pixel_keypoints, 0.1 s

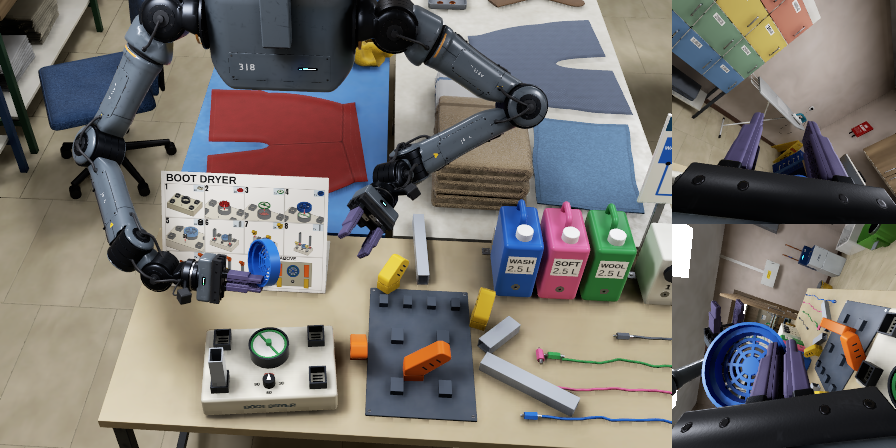R -166 125 1650, 99 12 -8, -10 96 25, 8. L 38 35 1567, -40 65 -64, -67 -69 -28, 48. Base. Camera 2383, 0 -72 -69

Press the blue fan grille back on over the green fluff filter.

R365577484421577480421591481 L523474509491504504509543505 B500500500
